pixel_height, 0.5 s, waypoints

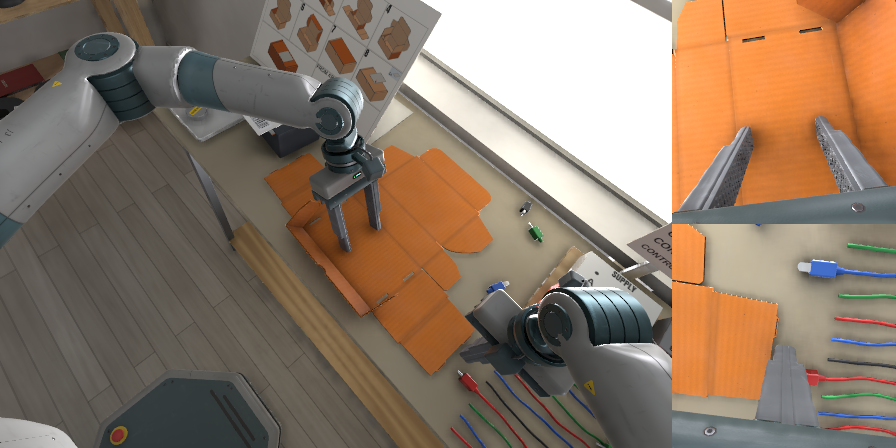R 280 568 64, 0 100 0, 64 0 -77, 0. L 103 582 286, 27 90 -33, -77 0 -63, 69. Base. Camera 601, 8 88 46, 100 -9 0

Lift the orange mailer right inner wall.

R461350012500500500500 L358235010500500500499 B500500500
